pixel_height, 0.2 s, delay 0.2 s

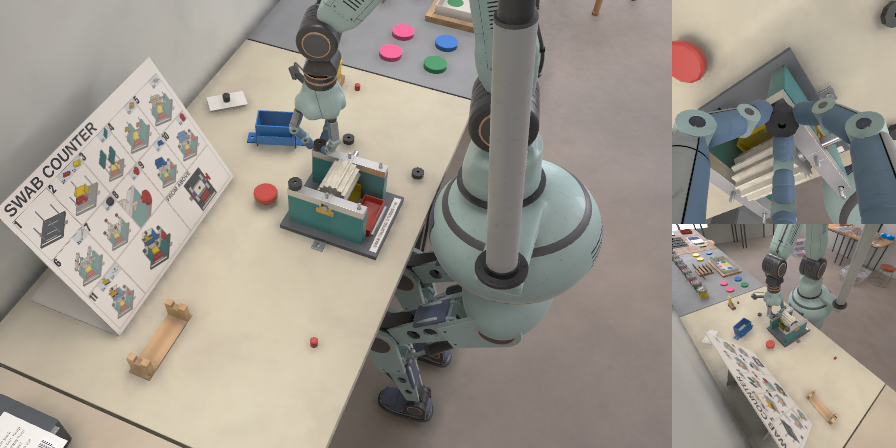R -13 893 953, 0 100 0, 100 0 8, 20, tips 0 -19 146, 14 8 145, -16 9 146. Base. Camera 1013, 2 77 64, 100 -2 0

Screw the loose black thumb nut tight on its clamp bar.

R319141122500493500486t500505498i496497498m505496498 B500500500
